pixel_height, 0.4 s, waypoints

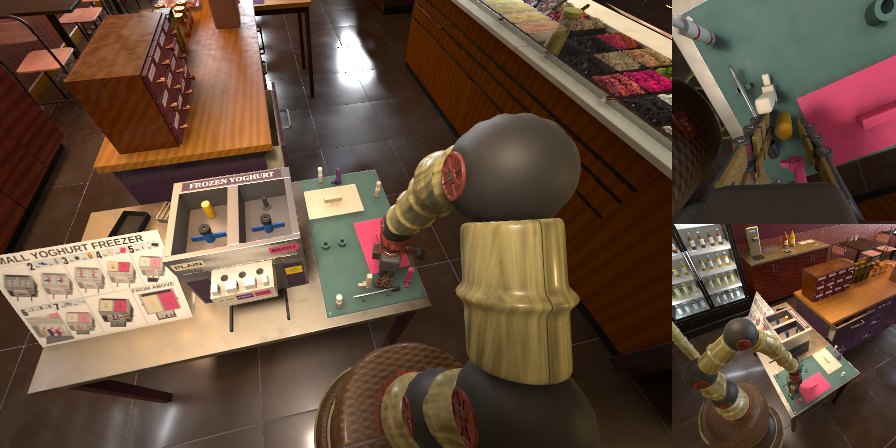R 149 838 396, 0 100 -1, 14 1 99, 40. Base. Camera 888, 0 81 58, 100 0 0

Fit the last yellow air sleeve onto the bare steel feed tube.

R382276049500501500460 B501499500
